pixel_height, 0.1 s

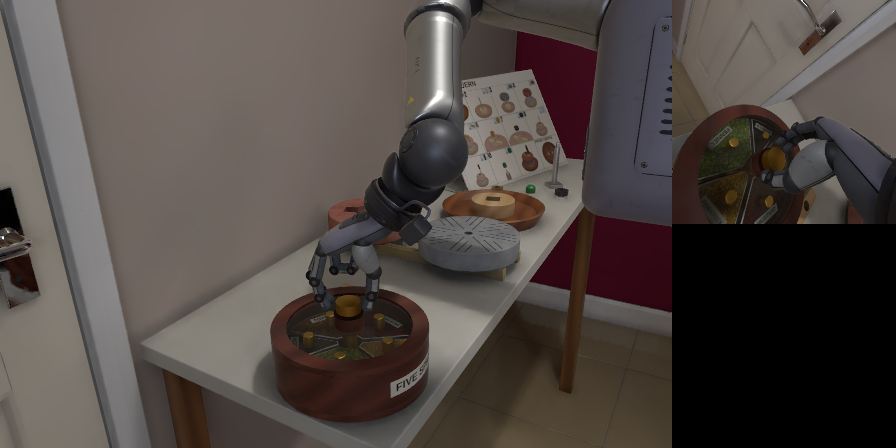R -3 318 574, 0 100 -1, -95 0 32, 35, tips 12 16 105, 20 63 106, 6 63 105, -8 34 55. Base. Camera 418, -2 36 93, 100 5 0

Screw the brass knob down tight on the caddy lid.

R347299101500430500501t500500500i500501500m500501500r500500500 B500500500
